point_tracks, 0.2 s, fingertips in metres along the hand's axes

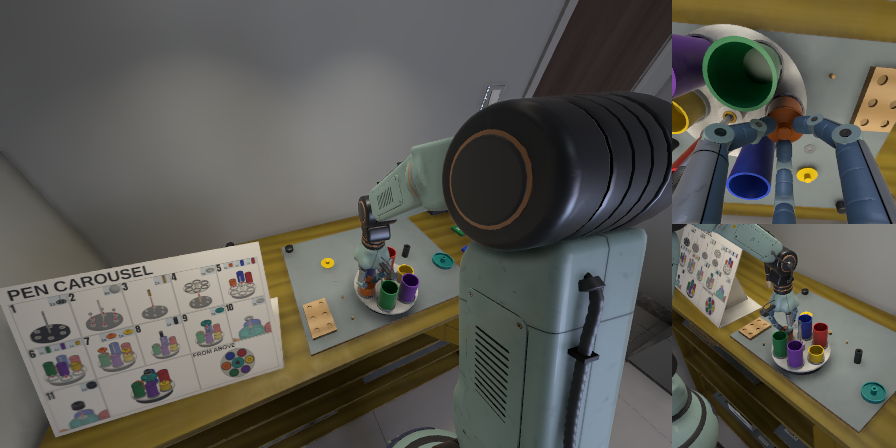R 96 164 666, 1 78 63, -100 -4 6, 21, tips 0 -18 146, 16 10 146, -16 9 146. Base. Camera 649, 0 -78 -62
0: (371.0, 249.7, 0.590)
1: (374.1, 278.6, 0.664)
2: (360.3, 277.8, 0.667)
3 thumb: (0.000, -0.018, 0.146)
4 index: (0.016, 0.010, 0.146)
5 middle: (-0.016, 0.009, 0.146)
base: (0.000, 0.000, 0.000)

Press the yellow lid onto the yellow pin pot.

0: (371.3, 247.3, 0.585)
1: (375.1, 276.7, 0.659)
2: (359.9, 275.8, 0.661)
3 thumb: (0.000, -0.020, 0.146)
4 index: (0.018, 0.010, 0.146)
5 middle: (-0.017, 0.010, 0.146)
